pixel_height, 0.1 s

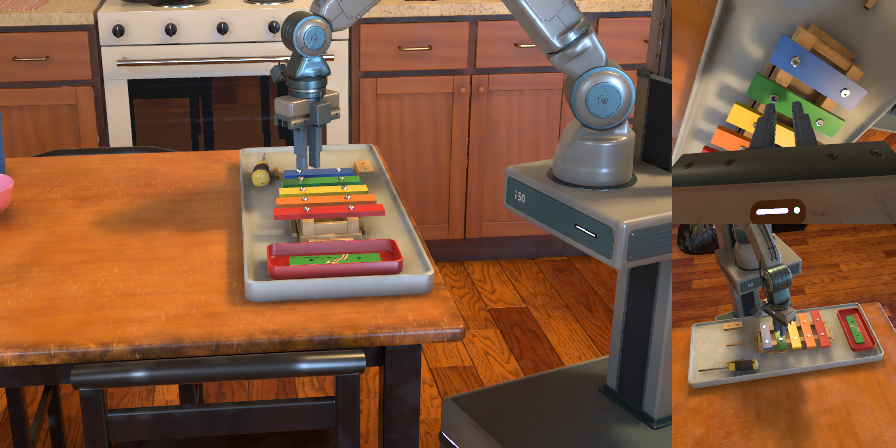R -52 528 1675, 0 100 0, 75 0 66, 18. Camera 630, 0 36 93, 100 1 0

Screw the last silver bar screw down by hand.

R304161101500442500500
